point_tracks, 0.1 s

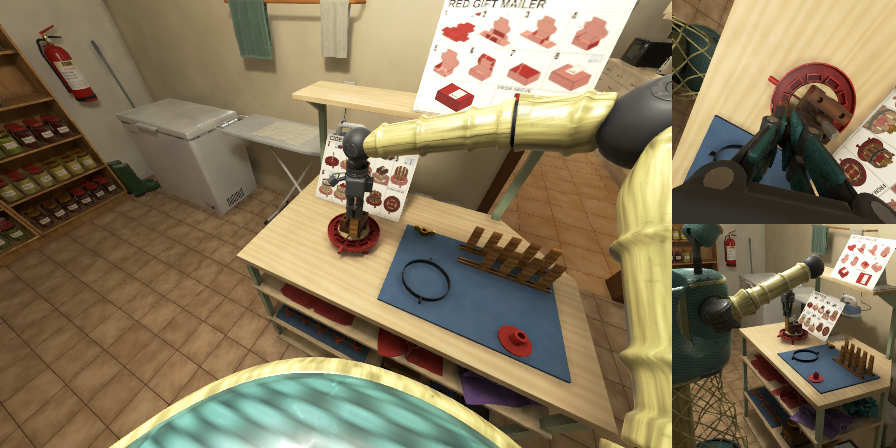R 61 -40 767, 0 73 69, 19 -68 71, 7. Base. Camera 711, 0 -72 -70
0: (355.5, 179.9, 0.685)
1: (353.0, 213.6, 0.757)
2: (354.0, 208.4, 0.777)
base: (0.000, 0.000, 0.000)

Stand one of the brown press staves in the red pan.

0: (354.2, 184.6, 0.699)
1: (351.6, 216.6, 0.774)
2: (352.4, 212.7, 0.789)
